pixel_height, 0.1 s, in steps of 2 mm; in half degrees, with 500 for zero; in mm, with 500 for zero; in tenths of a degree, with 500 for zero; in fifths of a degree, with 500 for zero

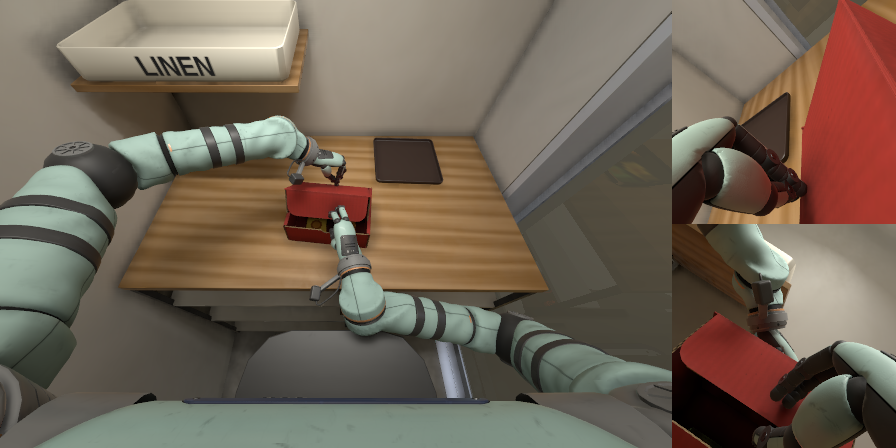R -7 446 285, -28 62 74, 5 -76 65, 26, tips 12 21 105, 18 57 105, 3 62 106. L 1 460 429, 13 99 2, -92 13 -36, 0, tips 10 -41 103, 18 -37 104, 3 -44 106. Base. Head 0 52. Camera 1389, 0 84 54, 100 0 0

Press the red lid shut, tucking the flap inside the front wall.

R332223471500500500501t500500500i500499500m500499500 L334182470499500500500t503497500i499500500m501504498 B500500500
